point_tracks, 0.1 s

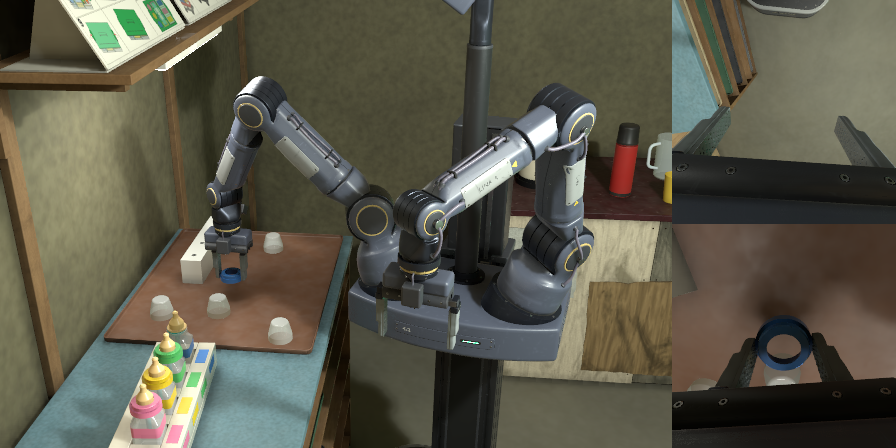R -267 126 1933, 1 91 42, 97 8 -21, 57. L 138 188 1295, 2 91 41, 93 14 -34, 110. Base. Camera 988, -1 -91 -41
0: (226.9, 230.0, 1.883)
1: (216.1, 271.1, 1.941)
2: (244.5, 274.0, 1.925)
10: (417.5, 270.9, 1.246)
11: (452.9, 340.3, 1.273)
12: (379.4, 325.9, 1.318)
base: (0.000, 0.000, 0.000)

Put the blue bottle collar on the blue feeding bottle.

0: (221.2, 228.5, 1.842)
1: (211.9, 271.8, 1.894)
2: (238.0, 272.3, 1.890)
10: (417.4, 270.8, 1.246)
11: (452.6, 340.2, 1.273)
12: (379.2, 325.7, 1.318)
